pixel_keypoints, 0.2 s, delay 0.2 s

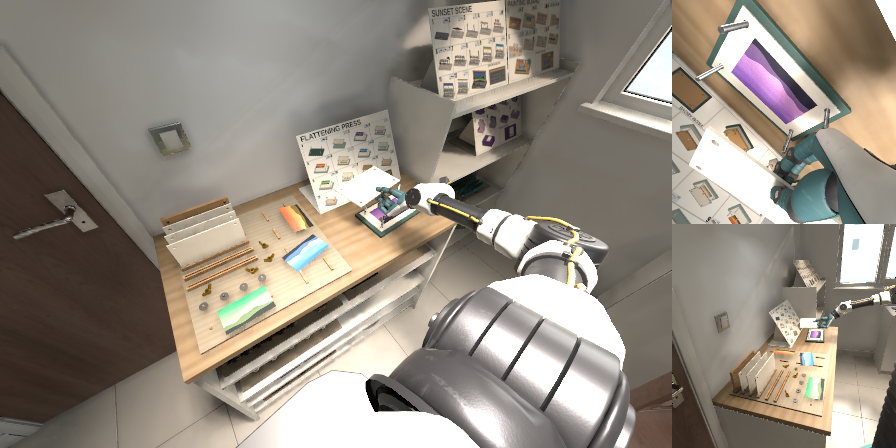R 145 -109 872, -71 -51 49, 0 69 73, 0, tips 16 41 124, 24 54 125, 8 53 125, -10 43 56, -22 42 51. Base. Head -40 46. Camera 708, 0 -69 -72

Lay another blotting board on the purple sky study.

R571476503542447503541454503t503529486i497487494m497487493r500499500l501499501 B517471431
